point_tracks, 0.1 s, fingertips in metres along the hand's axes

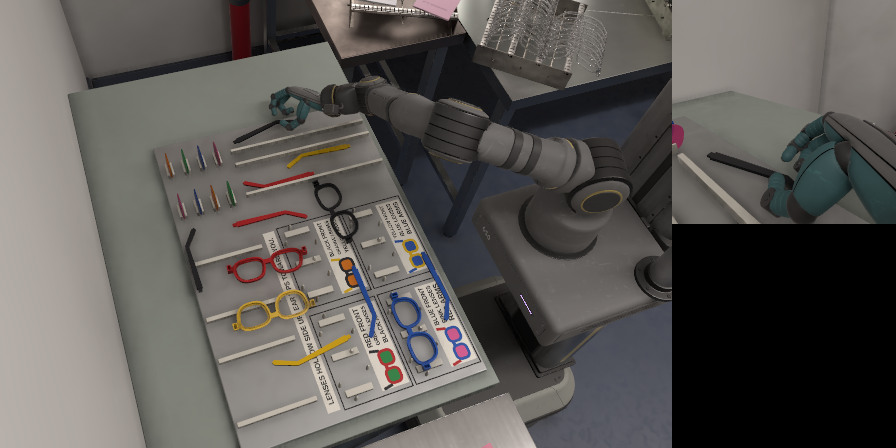R -125 -216 1364, -70 63 34, -58 -78 25, 8, tips 14 25 91, 15 54 92, 5 36 62. Base. Camera 1088, 9 -52 -85
0: (314.7, 79.1, 1.323)
1: (279.0, 124.6, 1.361)
2: (271.6, 114.8, 1.368)
3 thumb: (0.014, 0.025, 0.091)
4 index: (0.015, 0.054, 0.092)
5 middle: (0.005, 0.036, 0.062)
base: (0.000, 0.000, 0.000)

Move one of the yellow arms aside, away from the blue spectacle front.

0: (309.5, 77.4, 1.297)
1: (275.4, 125.6, 1.335)
2: (267.1, 116.0, 1.341)
4 index: (0.014, 0.054, 0.092)
